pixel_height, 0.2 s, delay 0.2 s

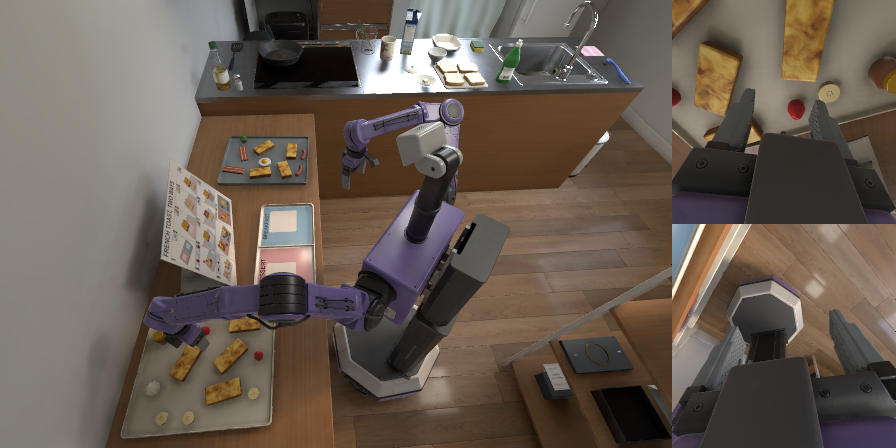R 85 861 862, 0 100 0, 57 0 82, 94. L -392 957 283, 1 100 0, -89 0 46, 61. Base. Camera 1044, 2 80 60, 100 -2 0

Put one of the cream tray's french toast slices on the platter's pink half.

R352177183500500500500 L181358055500487501500 B500500500
